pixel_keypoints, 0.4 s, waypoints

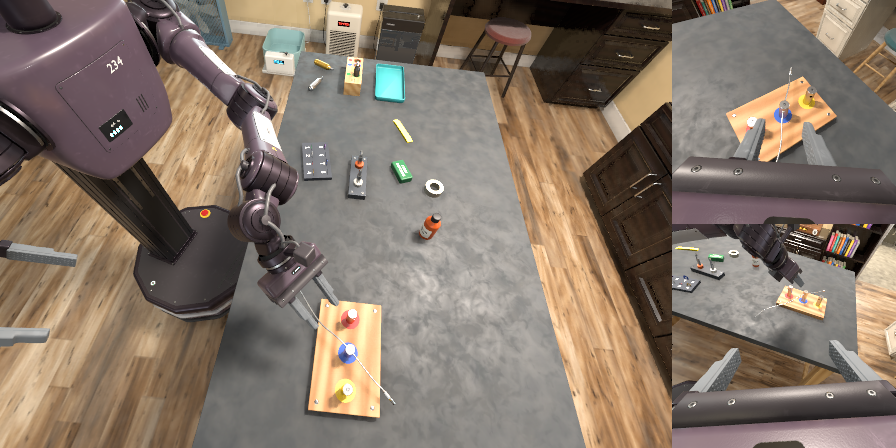R -392 97 416, 79 23 57, 27 71 -66, 110. L -26 159 553, 50 79 36, -66 62 -42, 45. Camera 703, 6 -51 -86

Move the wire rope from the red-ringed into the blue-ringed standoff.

done
